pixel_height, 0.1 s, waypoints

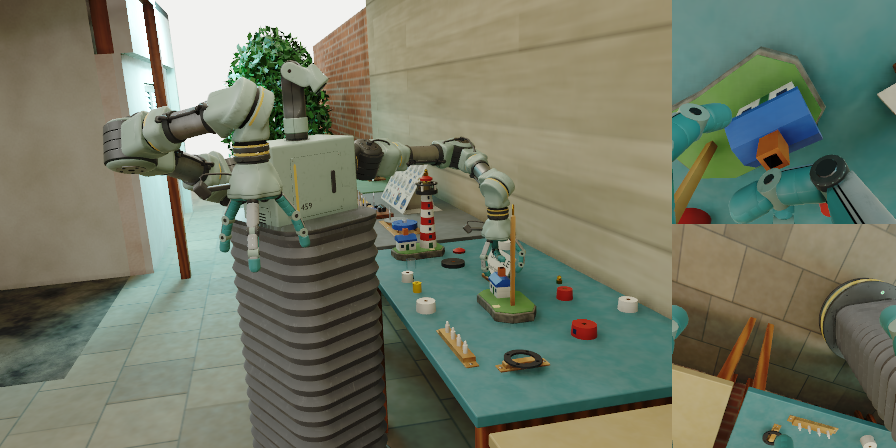R -144 252 904, 0 100 0, 0 0 100, 142, tips 0 -82 147, 71 41 147, -71 41 147. L 443 533 1545, 3 100 1, -8 -1 100, 69, tips 0 -27 108, 44 -25 147, -43 -25 147. Base. Camera 643, -2 23 97, 100 7 0

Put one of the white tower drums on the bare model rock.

R261248391500500500500 L502248163500500500501i500500500m500500500 B500500499
